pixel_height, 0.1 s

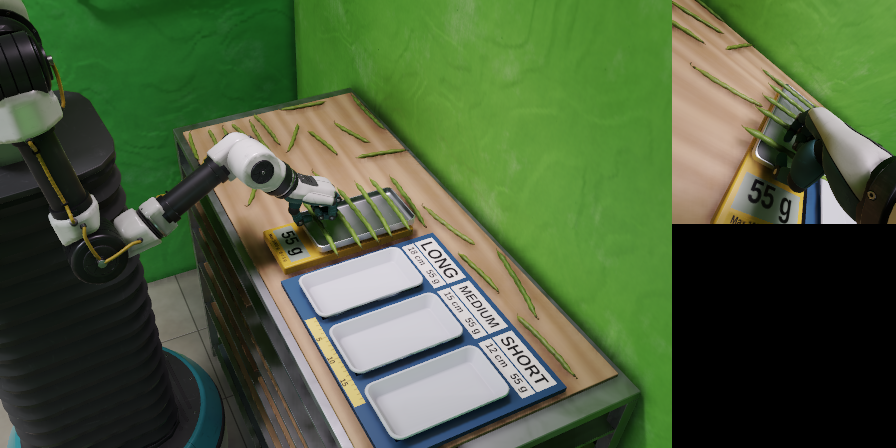R -36 910 1081, 9 99 4, 91 -10 40, 9, tips 18 30 106, 18 64 108, 7 44 73, -10 40 65, -22 39 59. Base. Camera 966, 0 65 76, 100 0 0

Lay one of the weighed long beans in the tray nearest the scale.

R317211079500500500501t500500500i500500500m500500501r500500501l500500500 B500500500
